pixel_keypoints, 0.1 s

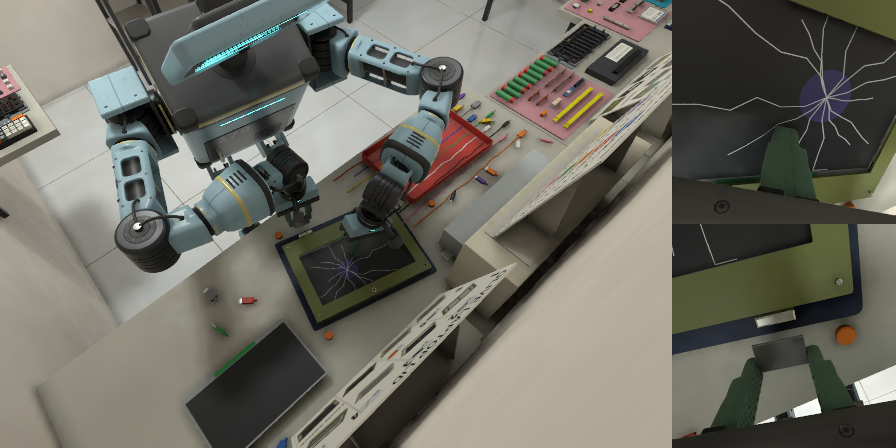R -96 -16 1014, 4 51 86, -90 40 -19, 41. L 44 61 984, -27 62 74, -86 19 -48, 0. Base. Camera 907, -4 -51 -86

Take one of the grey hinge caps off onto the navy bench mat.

R456453526471486523453497525 L532494511513539511520536511 B500500500
